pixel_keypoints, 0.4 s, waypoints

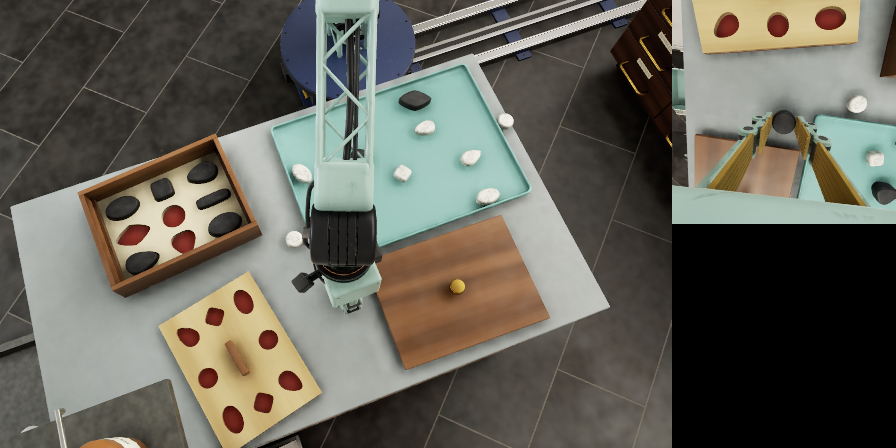R 15 124 1058, 1 33 94, -36 -88 31, 46. Camera 1083, -2 -33 -94

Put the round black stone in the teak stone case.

R497552443503602449493557449
